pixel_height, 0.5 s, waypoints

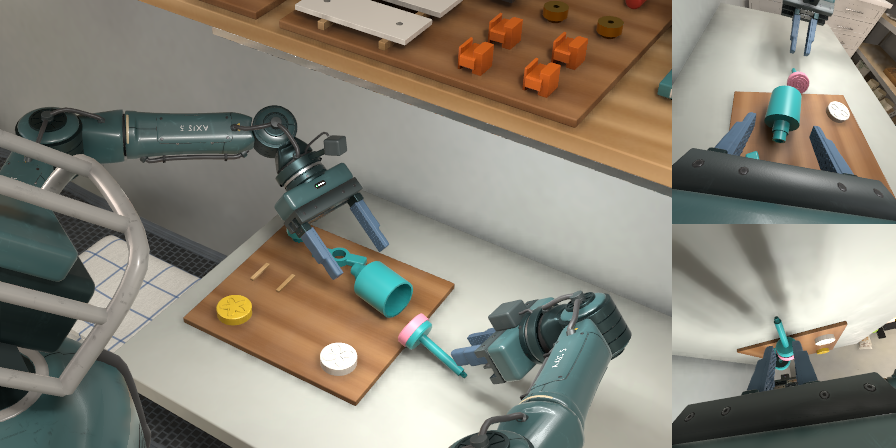R 153 948 916, -55 67 50, -66 1 -75, 24. L 15 941 1089, 55 57 -61, -74 0 -67, 76. Base. Camera 1007, -1 63 78, 100 1 0

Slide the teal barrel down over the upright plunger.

R469348060 L378284040500502500500
